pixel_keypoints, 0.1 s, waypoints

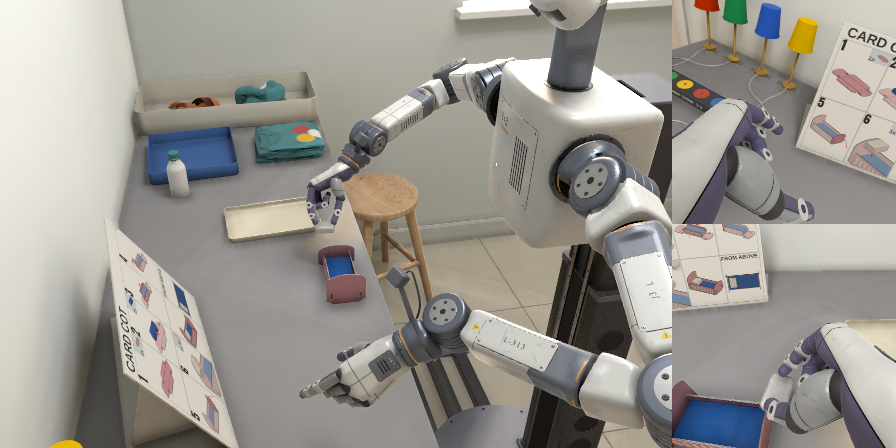R -27 -11 1474, 0 99 -11, -100 0 2, 15, tips 16 26 125, 15 68 125, 7 44 67, -10 42 61, -21 40 55. L -17 240 1009, -61 30 73, 59 -45 67, 56, tips 15 2 124, 15 -95 126, 6 -44 74, -10 -40 66, -22 -39 59. Base. Camera 917, -2 -84 -55

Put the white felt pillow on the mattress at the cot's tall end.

R492434472500510473490511471t500503499i501497499m500500499r500500500l500500500 L537707500504699502473746499i500500500m500500499r500500499l501500499 B500500500
